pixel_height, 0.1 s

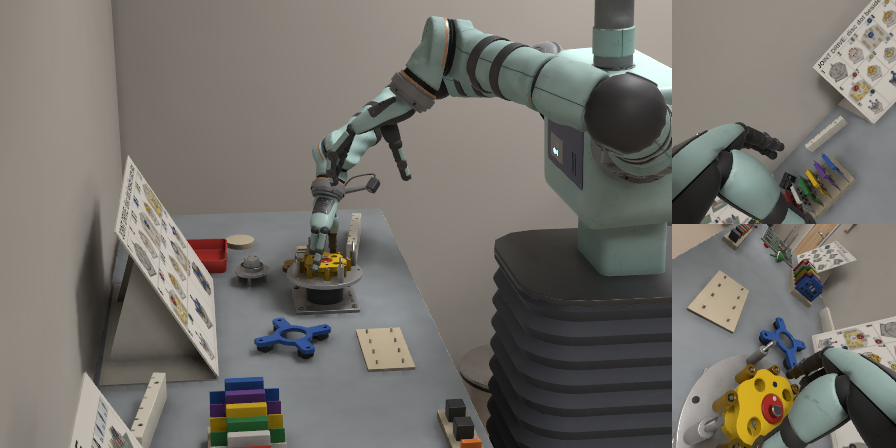R -20 771 1949, 0 100 -1, -34 -1 -94, 58, tips 13 -8 104, 13 87 104, 5 36 62. L 48 455 1463, 0 100 0, 99 0 11, 81, tips 13 10 103, 18 -89 104, 3 -90 105. Base. Camera 859, 0 34 94, 100 0 0

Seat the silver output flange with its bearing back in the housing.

R323256092t500501500i500500500m500500501 L369174405 B500500500
